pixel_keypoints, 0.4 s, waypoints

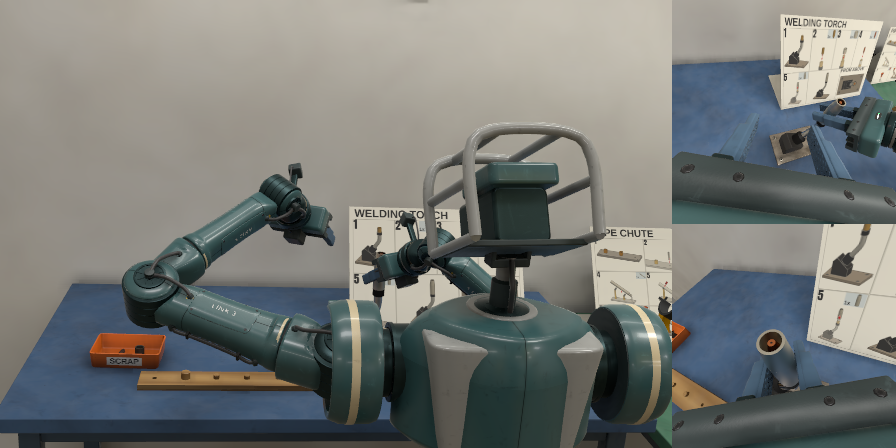R 81 111 1755, -54 31 78, 79 -12 60, 25. L -44 25 1654, 26 36 90, 93 14 -33, 60. Base. Camera 766, 5 -96 -27

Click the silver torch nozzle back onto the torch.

R572554500525581497548574504 L459484500 B500500500
